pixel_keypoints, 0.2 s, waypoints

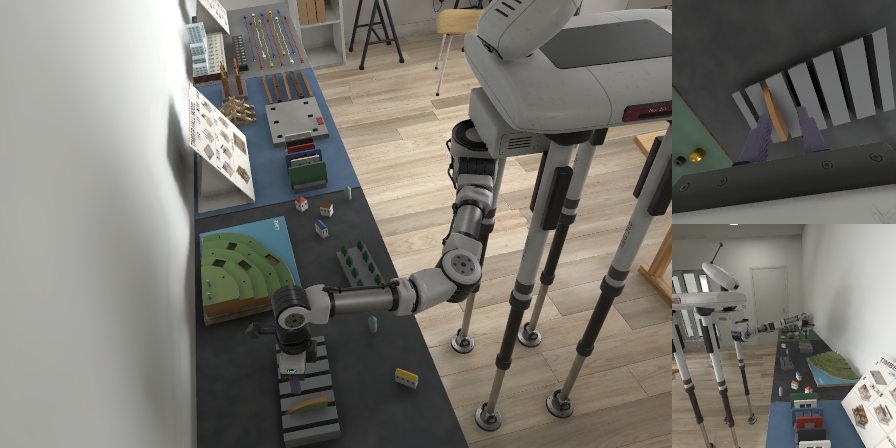R -84 333 1083, 0 79 61, 2 -61 79, 34. Base. Camera 1084, -8 -73 -68

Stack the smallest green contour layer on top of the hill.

R456707482468768493466734490 B500500500
